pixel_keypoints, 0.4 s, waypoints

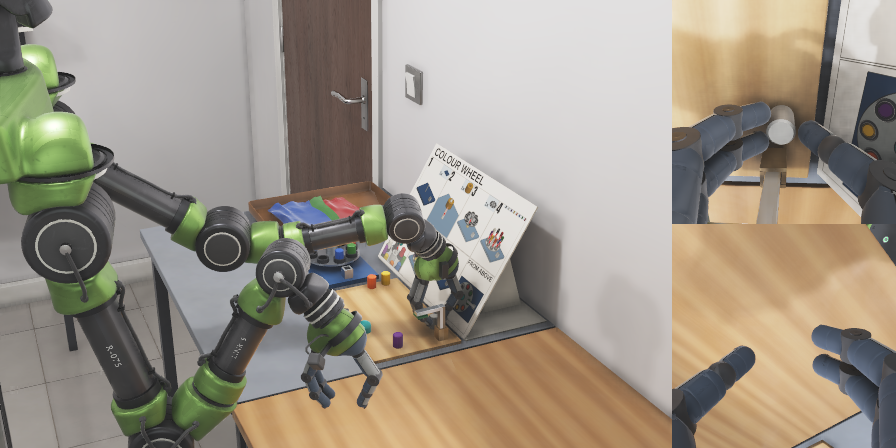R 13 267 1453, 10 89 43, -94 -5 33, 40, tips 0 -29 145, 12 27 146, -12 28 147. L 200 183 1892, 2 91 41, 95 -15 28, 19, tips 0 19 146, 12 -18 147, -12 -18 147. Base. Camera 972, -2 -92 -40

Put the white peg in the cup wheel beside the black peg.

R499658500524758500490752499t500500500i500499500m500500500 L599554500604632499590635501t500495500i500505500m500506500 B500500500
